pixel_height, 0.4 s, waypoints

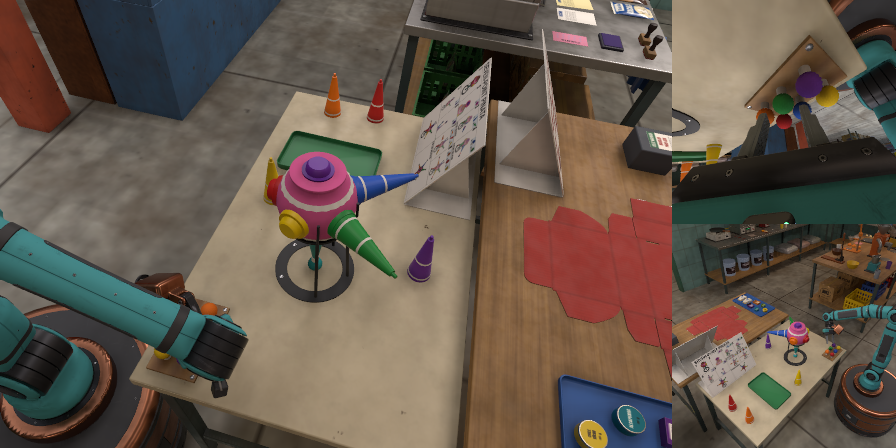R -230 845 391, -34 82 46, -80 0 -60, 43. Base. Camera 928, 4 77 64, 100 -6 0

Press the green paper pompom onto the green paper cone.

R201330065500440500500 B500500500
